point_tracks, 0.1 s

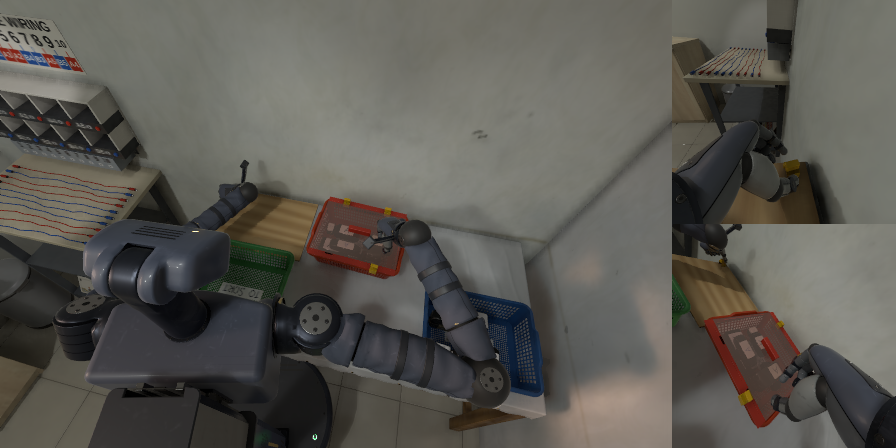R 140 62 939, -2 59 81, -22 -79 58, 10, tips 15 29 125, 15 64 126, 6 44 74, -10 40 66, -21 39 60. L -417 -140 1304, -1 -6 100, 100 2 1, 20, tips 15 -23 125, 15 -72 126, 6 -44 74, -10 -40 66, -21 -39 60. Base. Camera 1780, 2 -60 -80
0: (388.2, 219.6, 0.842)
1: (383.5, 248.1, 0.930)
2: (380.4, 239.7, 0.948)
3: (0.015, 0.029, 0.125)
4: (0.015, 0.064, 0.126)
5: (0.006, 0.044, 0.074)
6: (-0.010, 0.040, 0.066)
7: (-0.021, 0.039, 0.060)
10: (224.1, 187.6, 1.184)
11: (238.8, 189.3, 1.304)
12: (229.1, 189.1, 1.304)
13: (0.015, -0.023, 0.125)
14: (0.015, -0.072, 0.126)
15: (0.006, -0.044, 0.074)
16: (-0.010, -0.040, 0.066)
17: (-0.021, -0.039, 0.060)
base: (0.000, 0.000, 0.000)

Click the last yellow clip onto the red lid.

0: (388.3, 219.6, 0.843)
1: (383.6, 248.1, 0.931)
2: (380.5, 239.7, 0.948)
4: (0.015, 0.065, 0.125)
6: (-0.010, 0.040, 0.065)
10: (225.1, 187.8, 1.199)
11: (238.6, 189.3, 1.319)
12: (230.5, 189.2, 1.318)
13: (0.015, -0.028, 0.125)
14: (0.015, -0.066, 0.126)
16: (-0.010, -0.040, 0.067)
17: (-0.020, -0.039, 0.060)
